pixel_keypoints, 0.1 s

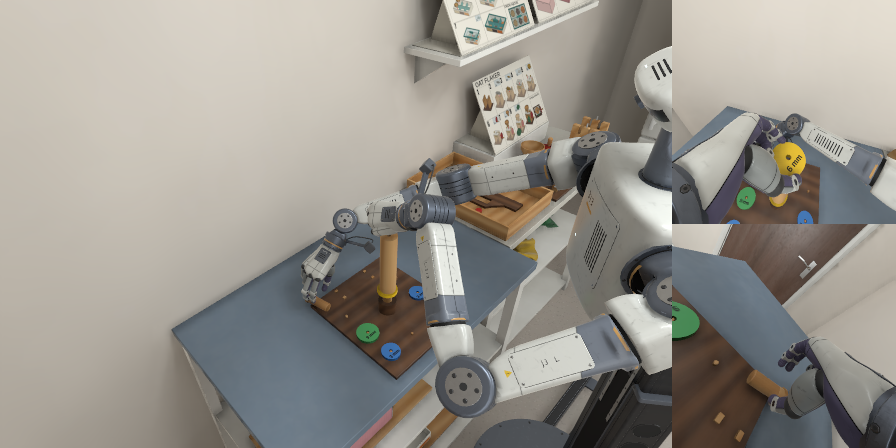R -52 197 1288, -15 82 55, -59 38 -71, 45, tips 15 17 124, 23 76 125, 6 77 125, -10 40 66, -21 39 60. L 128 -13 1089, 21 18 96, 97 11 -23, 34, tips 16 -12 124, 15 -79 125, 6 -44 66, -10 -42 59, -22 -40 54. Base. Camera 1009, -5 -79 -61

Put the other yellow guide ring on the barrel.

R487552499487593497475608502t500503500i500498500m500499500r500500499l500500499 L546478507559495508543492504t500494500i500506499m500500500r500500500l500500500 B500500500
